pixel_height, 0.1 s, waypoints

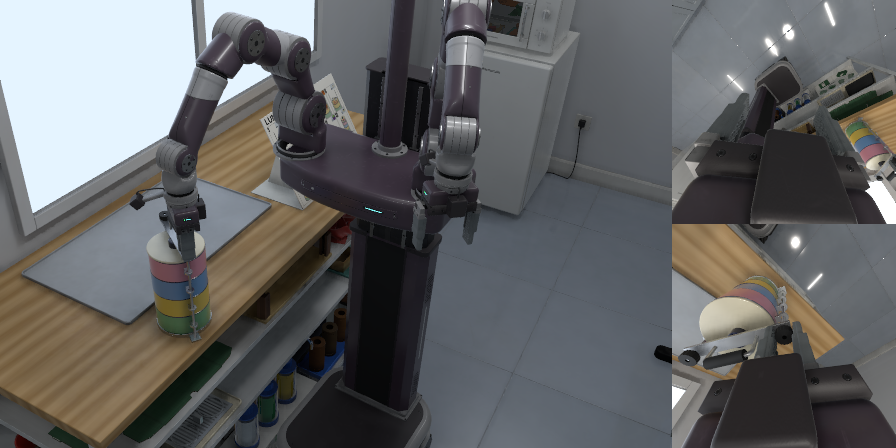R -285 911 1222, 1 100 0, 39 -1 -92, 25. L 240 787 1118, 0 100 0, -97 0 -24, 94. Base. Camera 1174, 2 56 83, 100 -4 0

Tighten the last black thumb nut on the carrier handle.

R186248263501557500497 L442237387499501500500 B500500500
